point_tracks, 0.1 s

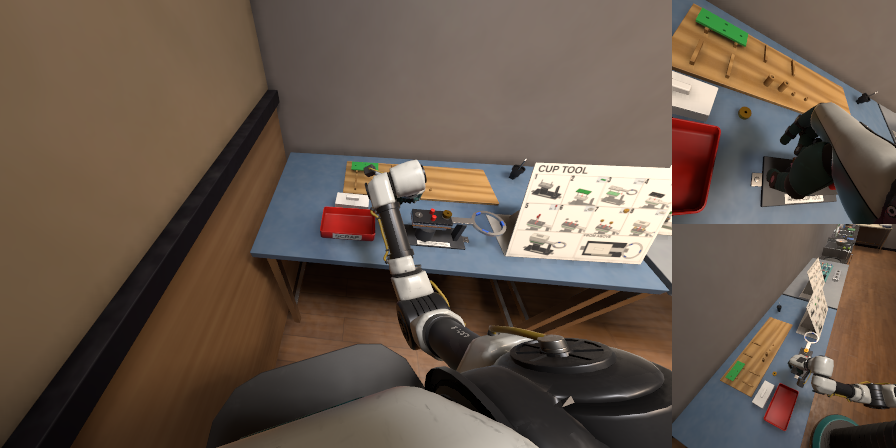R 204 -58 750, 1 64 77, 47 -68 56, 22, tips 15 22 124, 16 73 125, 6 44 73, -10 40 64, -22 39 60. Base. Head -15 50. Camera 663, 0 -64 -77
0: (406.6, 175.6, 0.657)
1: (395.9, 209.3, 0.738)
2: (400.0, 201.0, 0.762)
3: (0.015, 0.022, 0.124)
4: (0.016, 0.073, 0.125)
5: (0.006, 0.044, 0.073)
6: (-0.010, 0.040, 0.064)
7: (-0.022, 0.039, 0.060)
base: (0.000, 0.000, 0.000)
head: (-0.263, 0.872)

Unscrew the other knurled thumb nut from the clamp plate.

0: (414.2, 180.4, 0.608)
1: (400.8, 215.7, 0.689)
2: (407.2, 207.6, 0.711)
6: (-0.010, 0.040, 0.065)
7: (-0.021, 0.039, 0.059)
